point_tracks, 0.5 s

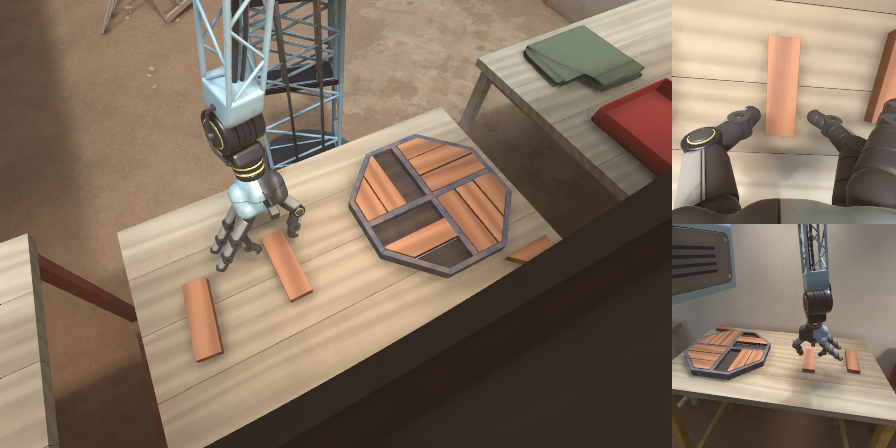R -140 31 785, 13 73 67, -88 40 -26, 64, tips 0 -45 176, 30 125 157, 0 43 178, -30 125 157. Base. Camera 1586, 1 -48 -88
0: (258.2, 195.0, 0.705)
1: (290.0, 229.3, 0.796)
2: (255.5, 244.4, 0.774)
3: (0.000, -0.045, 0.176)
4: (0.030, 0.125, 0.157)
5: (0.000, 0.043, 0.178)
6: (-0.030, 0.125, 0.157)
base: (0.000, 0.000, 0.000)

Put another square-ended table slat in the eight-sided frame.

0: (262.0, 202.9, 0.731)
1: (292.4, 235.2, 0.822)
2: (258.8, 250.2, 0.800)
